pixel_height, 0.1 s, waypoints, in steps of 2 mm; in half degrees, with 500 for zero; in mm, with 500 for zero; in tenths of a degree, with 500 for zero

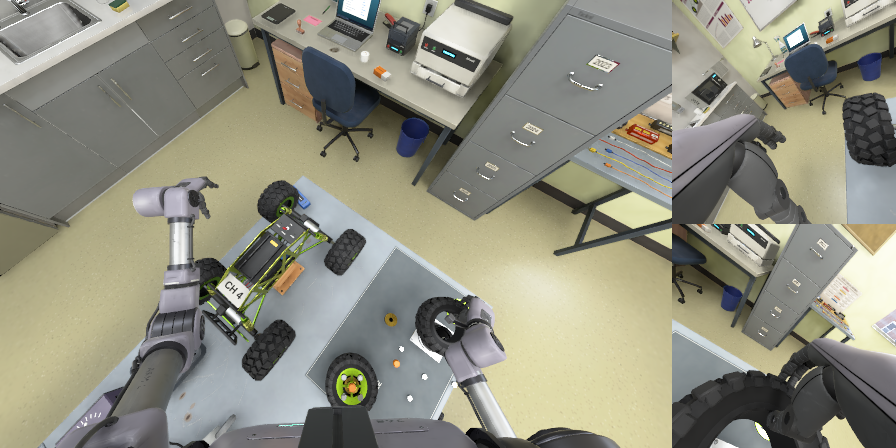R 425 816 5, 0 100 1, 69 -1 73, 39, tips 14 20 124, 23 73 125, 5 74 124, -12 42 56, -28 40 51. L -440 700 361, 0 100 0, 4 0 -100, 96, tips 15 12 123, 26 -105 124, 5 -106 125, -16 -106 122, -40 -102 103. Base. Camera 1773, 0 93 36, 100 0 0

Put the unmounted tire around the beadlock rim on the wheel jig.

R468324476500500500486t506545481i498476493m500478492r500500500l500499501 L209199536500500500500 B500500500
